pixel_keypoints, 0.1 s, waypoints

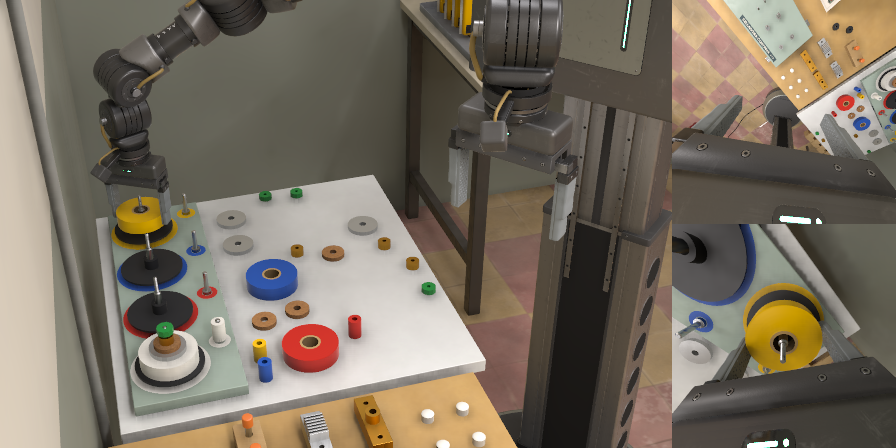R -368 -20 1848, 3 84 55, -96 -13 25, 91. L 187 -15 1067, 3 84 54, -80 -31 51, 110. Base. Camera 1041, -3 -84 -54

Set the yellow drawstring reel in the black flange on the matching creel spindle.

R298404502330492503283481501 L678330500 B500500500
